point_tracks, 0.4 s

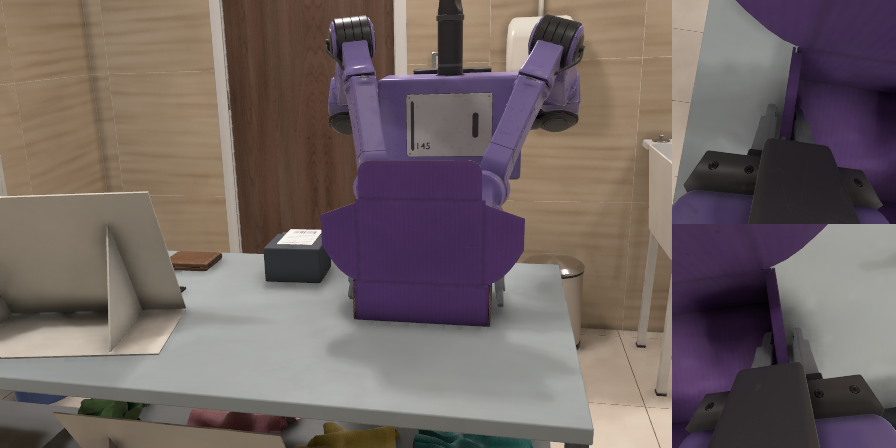R 48 129 1289, -15 95 -28, -98 -9 19, 24. L 277 135 1232, -3 95 -31, -96 6 27, 21. Base. Camera 493, -4 -96 -26
0: (369.3, 231.1, 1.323)
1: (372.3, 293.4, 1.285)
2: (349.1, 290.7, 1.294)
10: (486.8, 234.4, 1.270)
11: (478.0, 298.8, 1.238)
12: (501.6, 298.0, 1.227)
base: (0.000, 0.000, 0.000)

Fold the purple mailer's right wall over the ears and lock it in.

0: (371.4, 237.7, 1.324)
1: (371.5, 299.6, 1.284)
2: (351.5, 296.9, 1.292)
10: (487.4, 240.7, 1.272)
11: (478.8, 304.9, 1.237)
12: (502.5, 304.0, 1.226)
